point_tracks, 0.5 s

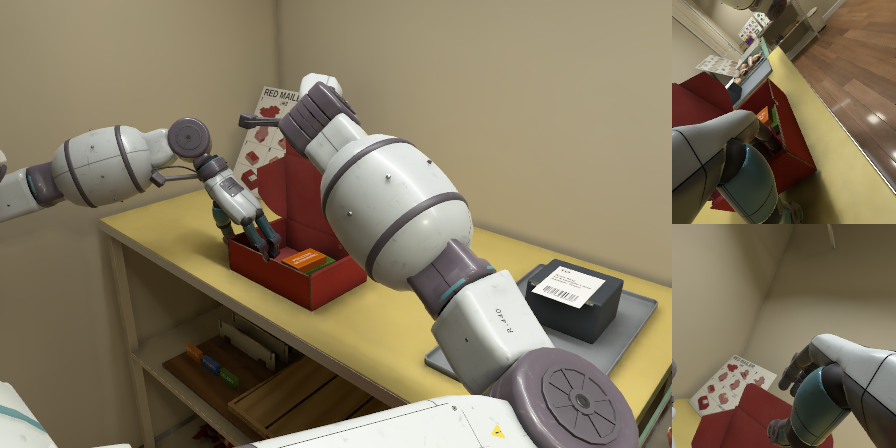R -44 -164 973, -11 35 93, 20 -91 36, 45, tips 21 25 153, 30 90 154, 6 90 154. L -178 58 1137, 14 84 53, -79 -23 57, 62, tips 21 -17 153, 30 -99 154, 6 -99 155. Base. Camera 1377, 0 -92 -40
0: (315.4, 90.5, 0.861)
1: (306.1, 145.4, 0.961)
2: (313.9, 114.1, 0.985)
3: (0.021, 0.025, 0.153)
4: (0.030, 0.090, 0.154)
5: (0.006, 0.090, 0.154)
10: (234.3, 200.8, 1.074)
11: (234.3, 246.1, 1.161)
12: (262.3, 256.2, 1.114)
13: (0.021, -0.017, 0.153)
14: (0.030, -0.099, 0.154)
15: (0.006, -0.099, 0.155)
base: (0.000, 0.000, 0.000)

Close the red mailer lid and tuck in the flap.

0: (335.2, 95.2, 0.925)
1: (326.7, 147.4, 1.024)
2: (339.2, 119.4, 1.048)
3: (0.022, 0.025, 0.154)
5: (0.006, 0.091, 0.154)
10: (236.3, 206.9, 1.077)
11: (234.3, 250.5, 1.165)
12: (263.6, 262.5, 1.117)
14: (0.032, -0.107, 0.155)
